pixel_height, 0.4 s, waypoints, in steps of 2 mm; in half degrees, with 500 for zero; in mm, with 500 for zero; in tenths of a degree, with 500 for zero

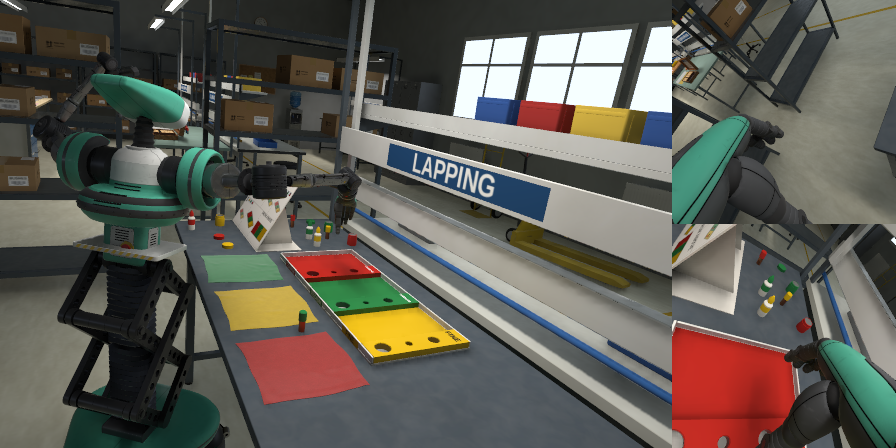R 57 458 1579, -1 100 1, 1 -1 100, 96, tips 15 -12 123, 21 106 124, 4 106 125, -13 107 122, -28 104 102. L -822 180 1921, 0 100 0, -19 0 -98, 96, tips 15 12 123, 21 -106 124, 4 -106 125, -13 -107 122, -28 -104 102. Base. Camera 1491, 3 27 96, 99 -11 0

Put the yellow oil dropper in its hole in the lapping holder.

R337225516500500500500t500500500i500500500r500500500 L128113656500500500500 B515503560
